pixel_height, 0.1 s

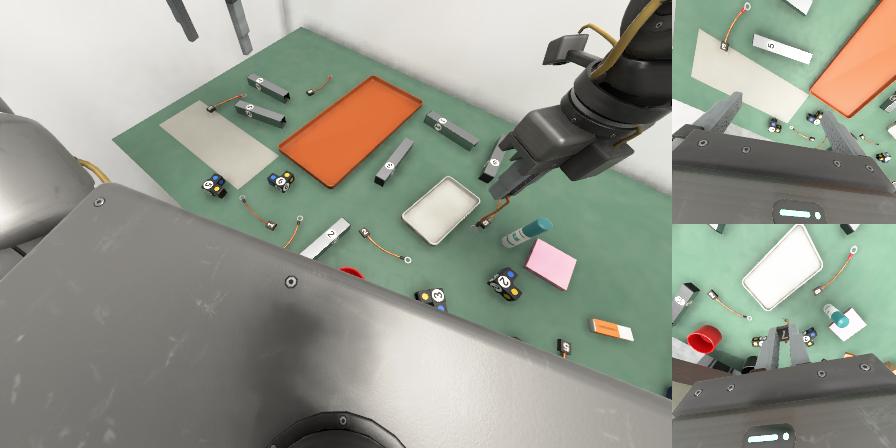R 245 268 184, 0 100 0, 96 0 27, 15. L -219 227 486, 0 100 0, 93 0 -37, 110. Base. Camera 450, 0 90 43, 100 0 0

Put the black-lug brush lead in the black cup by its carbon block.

R506188183500500500486 L215037223500500500500 B475500505
